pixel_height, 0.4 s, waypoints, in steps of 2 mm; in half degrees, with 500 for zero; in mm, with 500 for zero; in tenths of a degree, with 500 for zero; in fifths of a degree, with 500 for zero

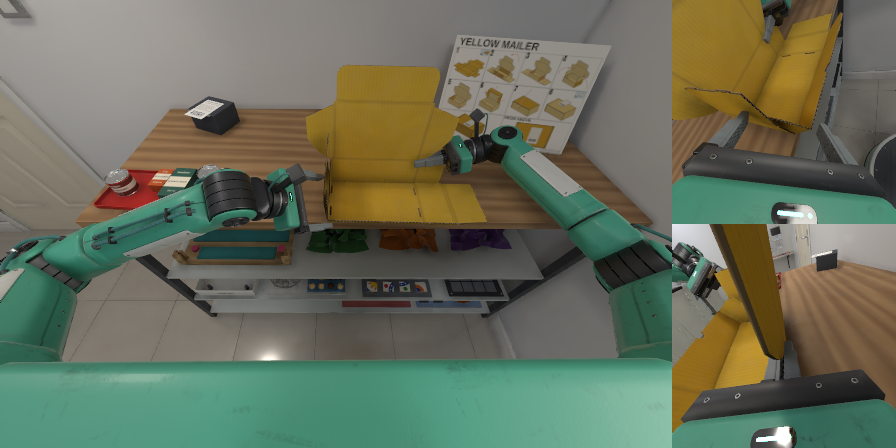R 227 423 545, -96 28 2, 4 7 100, 3. L -33 397 372, 64 58 51, 18 53 -83, 101. Base. Head 0 52. Camera 1356, 0 79 61, 100 0 0

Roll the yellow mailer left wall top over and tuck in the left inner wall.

R417163465505501499497 L325194479506497498496 B500500500 E500500
